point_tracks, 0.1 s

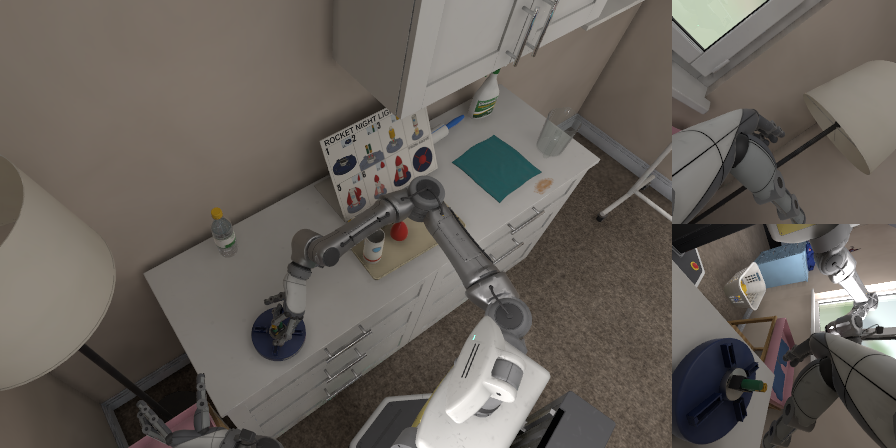R -165 263 1281, -67 58 46, 28 77 -57, 104, tips 9 -10 133, 26 112 135, 7 112 135, -11 44 71. L -337 349 979, -49 -76 43, 87 -38 31, 104, tips 9 10 133, 25 -112 135, 7 -113 135, -11 -113 131. Base. Camera 1333, 2 -56 -83
0: (302.3, 297.4, 1.227)
1: (269.2, 300.4, 1.317)
2: (278.8, 341.1, 1.246)
3: (0.009, -0.010, 0.133)
4: (0.026, 0.112, 0.135)
5: (0.007, 0.112, 0.135)
6: (-0.011, 0.044, 0.071)
10: (192.4, 447.8, 0.927)
11: (200.3, 377.3, 0.998)
12: (141.7, 407.0, 0.959)
13: (0.009, 0.010, 0.133)
14: (0.025, -0.112, 0.135)
15: (0.007, -0.113, 0.135)
16: (-0.011, -0.113, 0.131)
base: (0.000, 0.000, 0.000)

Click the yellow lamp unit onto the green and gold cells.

0: (303.3, 296.2, 1.227)
1: (270.8, 299.7, 1.316)
2: (279.4, 338.7, 1.248)
3: (0.010, -0.004, 0.134)
4: (0.026, 0.109, 0.136)
5: (0.007, 0.107, 0.135)
10: (192.4, 447.8, 0.927)
11: (200.3, 377.4, 0.998)
12: (141.7, 407.0, 0.960)
